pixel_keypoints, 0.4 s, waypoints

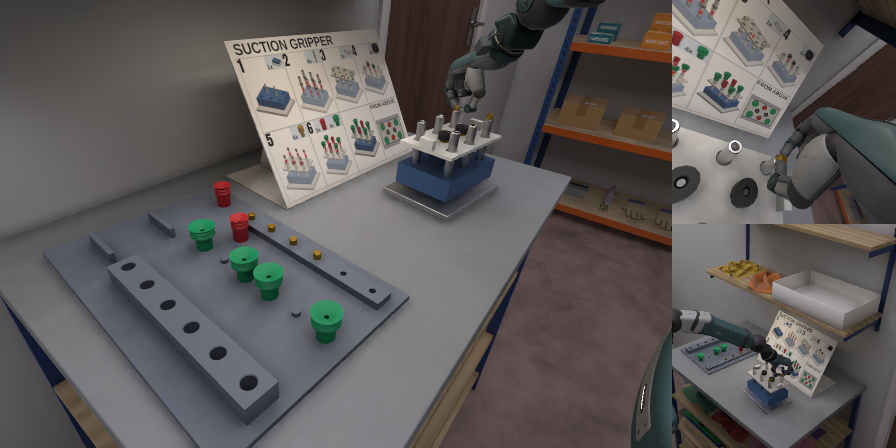R 245 -227 781, -6 81 58, -35 -56 75, 2, tips 18 33 106, 19 55 108, 7 45 63. Base. Camera 365, 5 -84 -54

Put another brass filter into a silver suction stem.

R635236500624335497615327503t500497500i500503500m500500500
